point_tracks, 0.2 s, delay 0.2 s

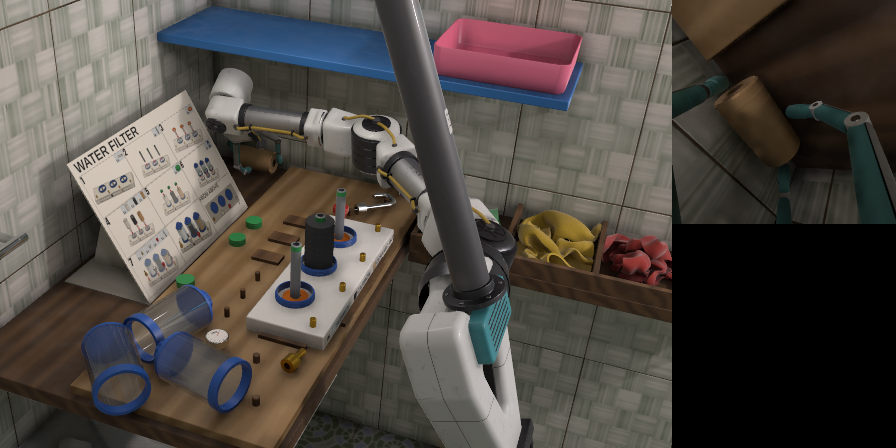R -214 -146 2036, 5 50 86, -98 18 -5, 90, tips 0 -73 200, 8 5 200, -63 37 200. Base. Camera 1702, 5 -87 -50
0: (242.2, 135.6, 1.933)
1: (270.9, 160.5, 2.039)
2: (227.1, 168.2, 2.033)
3: (0.000, -0.073, 0.200)
4: (0.008, 0.005, 0.200)
5: (-0.063, 0.037, 0.200)
base: (0.000, 0.000, 0.000)

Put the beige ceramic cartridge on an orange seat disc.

0: (242.3, 136.0, 1.933)
1: (266.7, 161.5, 2.039)
2: (231.6, 167.7, 2.035)
3: (0.000, -0.055, 0.201)
4: (0.007, 0.004, 0.200)
5: (-0.048, 0.028, 0.201)
